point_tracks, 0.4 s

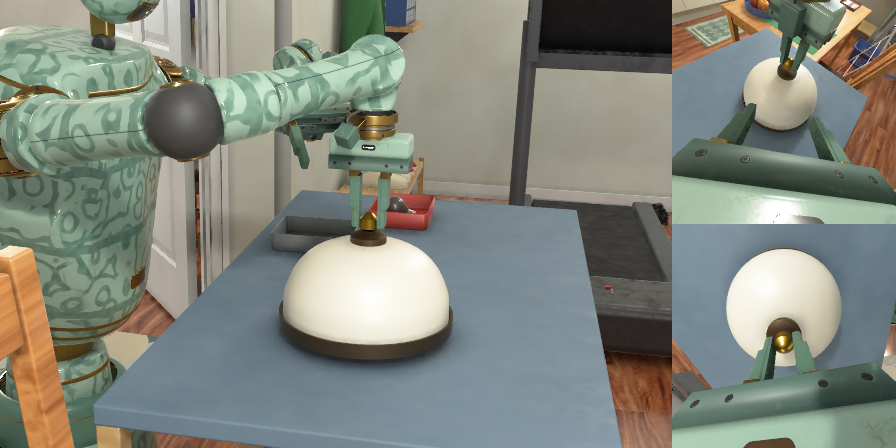R 46 -8 1258, -2 96 29, -98 -8 19, 24. L -9 -103 1398, 25 79 -56, -94 7 -32, 75. Base. Camera 526, 2 -96 -29
0: (370.9, 133.3, 1.223)
1: (383.6, 218.6, 1.254)
2: (352.5, 216.1, 1.263)
10: (311.1, 102.0, 1.465)
11: (300.3, 158.5, 1.383)
12: (357.8, 155.5, 1.413)
base: (0.000, 0.000, 0.000)

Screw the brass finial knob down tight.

0: (371.3, 134.8, 1.224)
1: (385.7, 217.0, 1.270)
2: (350.1, 220.6, 1.248)
10: (311.3, 102.1, 1.465)
11: (300.4, 158.6, 1.383)
12: (358.0, 155.7, 1.413)
